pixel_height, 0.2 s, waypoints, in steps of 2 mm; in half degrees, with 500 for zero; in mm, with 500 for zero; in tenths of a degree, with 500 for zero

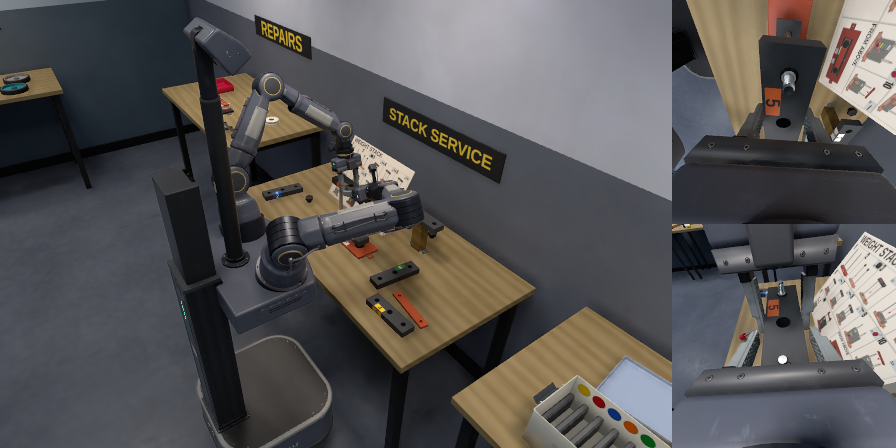R 69 927 1526, -50 42 76, 83 1 55, 72. L 52 925 1552, 14 97 -21, 84 0 55, 54. Base. Camera 1897, 0 58 81, 100 0 0

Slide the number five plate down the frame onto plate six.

R353189485500500500473 L349184488500500500491 B500500500
